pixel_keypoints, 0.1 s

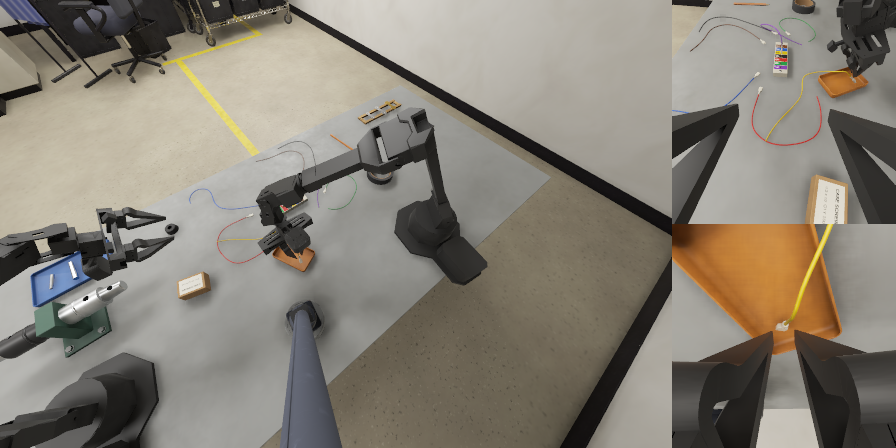R -111 89 655, 25 73 64, 76 -55 34, 16. L -408 14 531, 67 -16 72, 60 69 -41, 66. Camera 652, 0 -50 -87

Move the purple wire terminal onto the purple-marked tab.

R447490443455535474463527470 L255523500
